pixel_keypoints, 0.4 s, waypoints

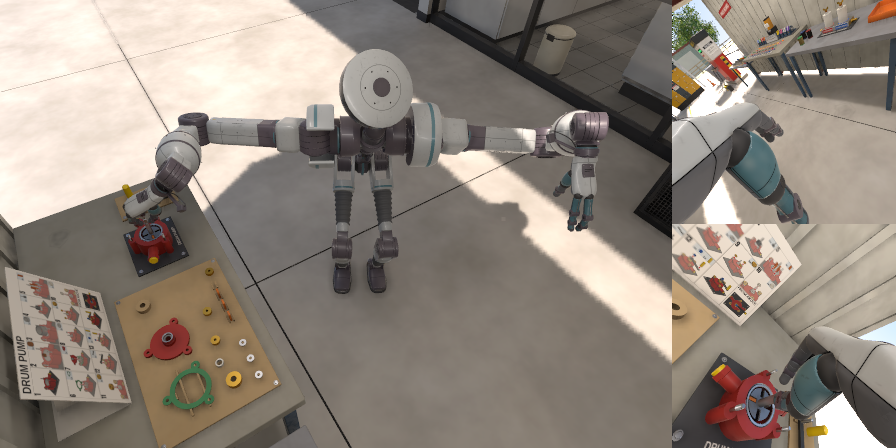R -641 -11 1446, -24 42 87, -91 21 -35, 5, tips 22 40 153, 24 76 155, 9 55 92. L 710 -47 1327, 0 66 75, -2 -75 66, 119, tips 21 14 152, 30 -130 154, 6 -130 154. Base. Camera 1230, 0 -66 -75

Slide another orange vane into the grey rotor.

R304469499315491501304495498t500500500i500499500m500499501 L744433500 B500500500
